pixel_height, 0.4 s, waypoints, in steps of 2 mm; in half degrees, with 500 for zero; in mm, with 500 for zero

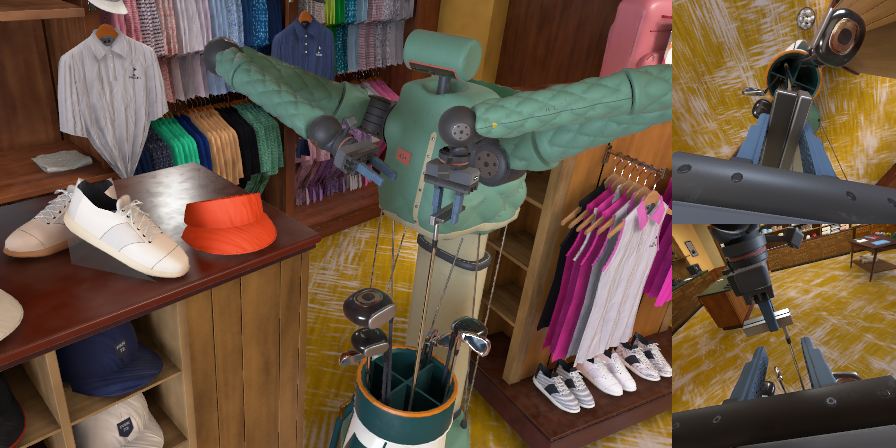R 145 528 1283, 71 28 -65, -68 0 -74, 40. L 280 579 1197, -1 100 -4, -79 2 61, 36. Camera 1996, 2 46 89, 100 -5 0

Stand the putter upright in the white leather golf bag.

R379173737500500500500 L432263640501493497490
